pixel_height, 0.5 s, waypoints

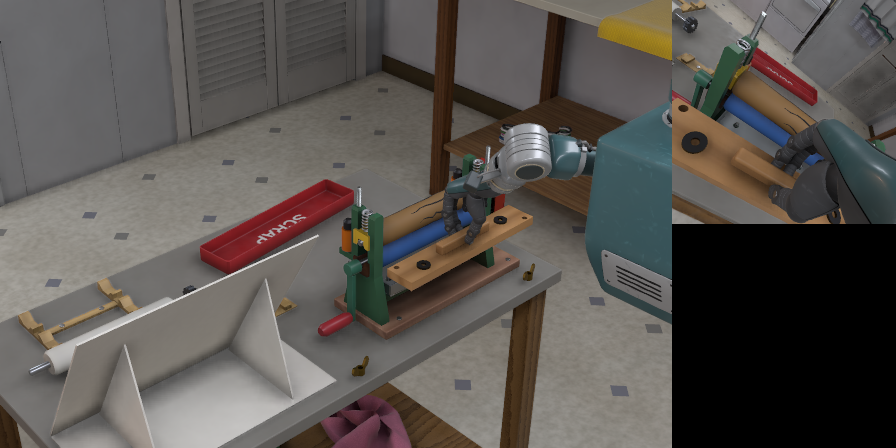R 212 942 1545, -2 100 1, -64 -3 77, 12, tips 15 32 124, 25 59 126, 6 60 125, -9 40 60, -20 38 55. Base. Camera 1116, 0 51 86, 100 1 0

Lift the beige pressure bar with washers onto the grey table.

R461290058500501501489t503528487i496484493m500486493r500500500l501500500 B500500500
